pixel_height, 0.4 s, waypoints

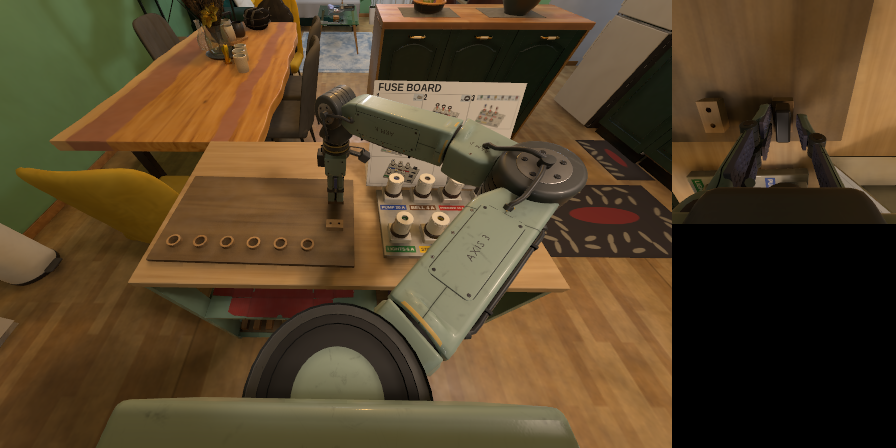R 0 481 480, 0 100 0, 5 0 100, 32. Base. Head 1 53. Camera 536, 0 80 60, 100 0 0

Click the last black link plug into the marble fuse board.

R335190055500500500468 B500500500
